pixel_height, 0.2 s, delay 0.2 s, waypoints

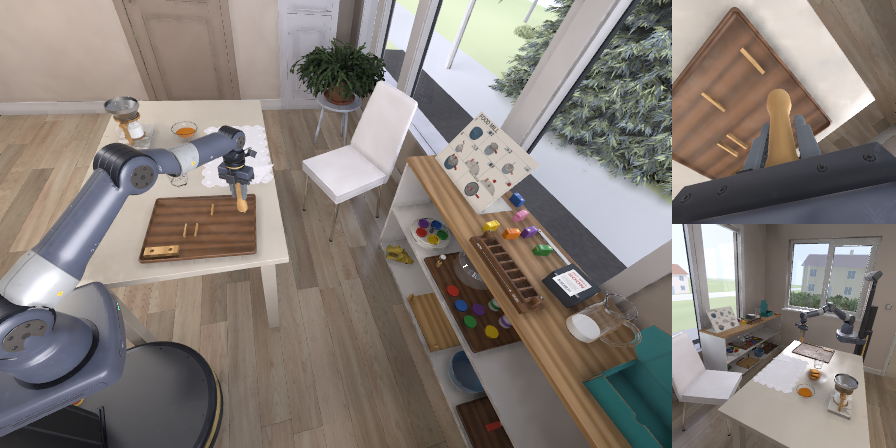R -270 778 801, 1 100 -10, 97 -3 -24, 28. Base. Camera 942, 8 74 66, 99 -11 0

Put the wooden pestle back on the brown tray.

R241206100497500500487 B500500500
